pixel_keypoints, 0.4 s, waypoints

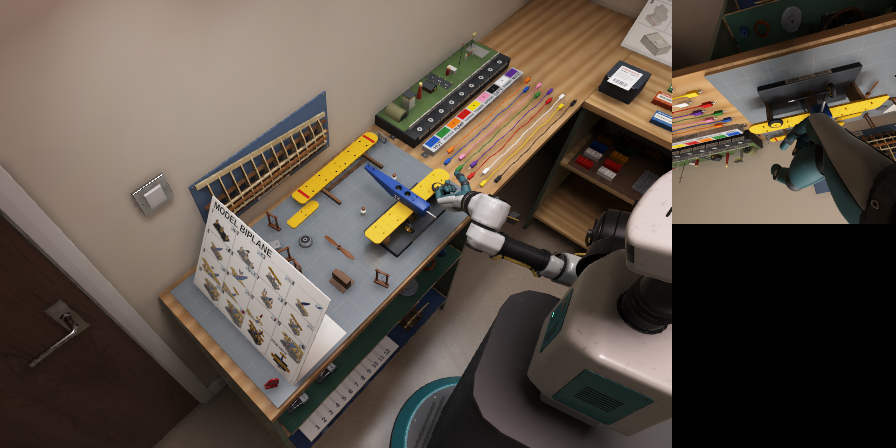R 322 -123 1327, -4 -79 61, -47 55 69, 13, tips 15 27 124, 16 66 125, 6 43 74, -10 40 66, -21 39 60. Base. Camera 2071, -4 -57 -82

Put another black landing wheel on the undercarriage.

R634488504619429496613445503t500501500i500500500r500500500l500499499 B500500500
